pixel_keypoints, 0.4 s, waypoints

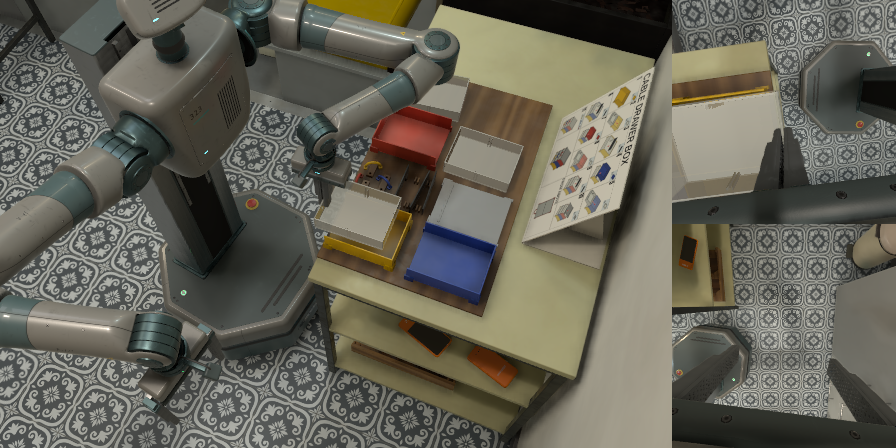R -262 301 1198, 4 49 87, -52 75 -40, 128. L -27 -58 1557, 4 49 87, -92 -31 22, 2. Base. Camera 1439, -4 -49 -87

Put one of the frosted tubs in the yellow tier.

R343710500383689500335790500 L485425506485465505491468506 B500500500
